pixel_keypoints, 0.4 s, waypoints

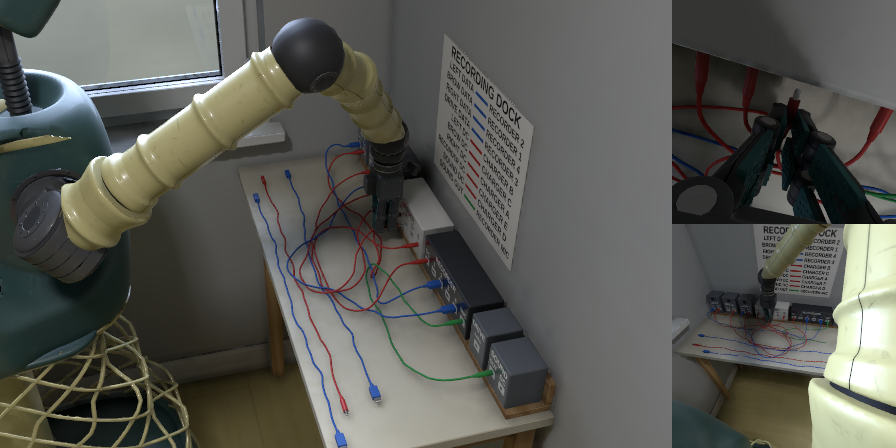R 111 -2 1848, 0 81 59, 25 57 -78, 8. Base. Camera 1904, 0 -81 -59

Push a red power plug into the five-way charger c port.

R551431501548493499551500502 B500500500
